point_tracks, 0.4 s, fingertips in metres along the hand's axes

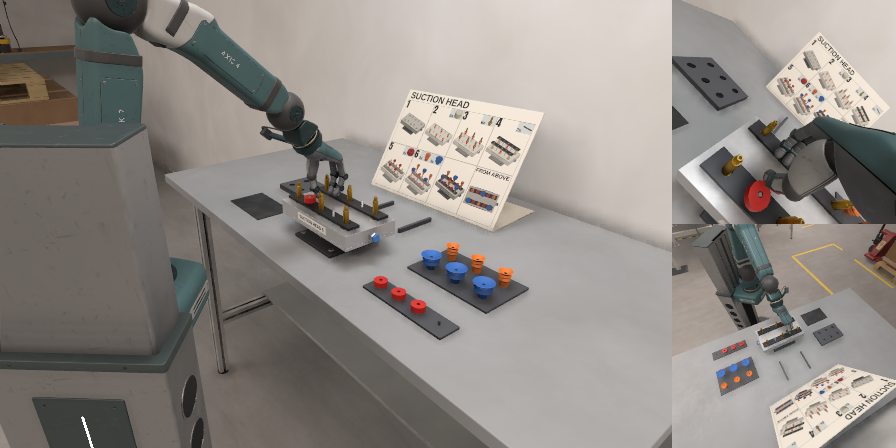R -23 -73 1106, 1 90 43, 74 -29 60, 24, tips 23 31 122, 24 70 125, 6 70 125. Base. Camera 511, -1 -90 -43
0: (324.0, 140.7, 1.055)
1: (317.7, 193.7, 1.093)
2: (331.9, 189.0, 1.119)
3 thumb: (0.023, 0.031, 0.122)
4 index: (0.024, 0.070, 0.125)
5 middle: (0.006, 0.070, 0.125)
base: (0.000, 0.000, 0.000)

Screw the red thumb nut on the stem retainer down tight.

0: (317.4, 143.9, 1.038)
1: (310.1, 197.9, 1.075)
2: (327.2, 192.3, 1.105)
3 thumb: (0.012, 0.024, 0.125)
5 middle: (0.006, 0.071, 0.125)
base: (0.000, 0.000, -0.001)
